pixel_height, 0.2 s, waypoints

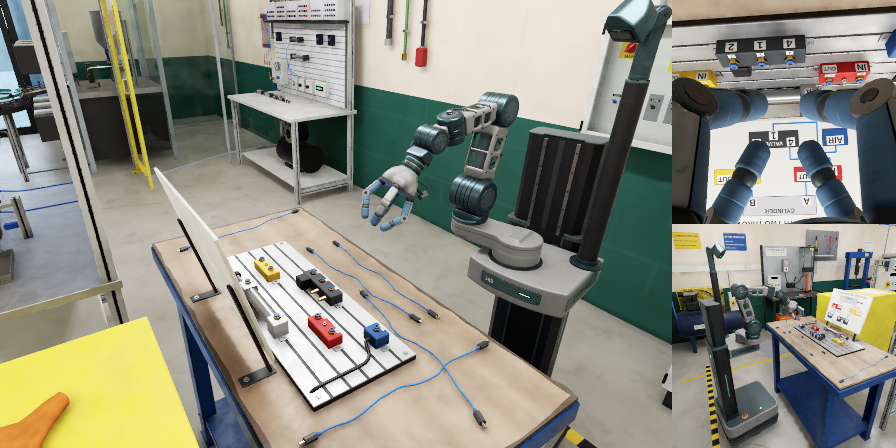R 104 490 1048, -57 74 -35, -11 -50 -86, 40, tips 0 -30 157, 29 0 158, 0 29 158, -29 0 158. Base. Camera 706, 0 43 90, 100 1 0

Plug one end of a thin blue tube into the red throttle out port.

R372234188504550473501t500500500i500500500m500500500r500500500 B501500500
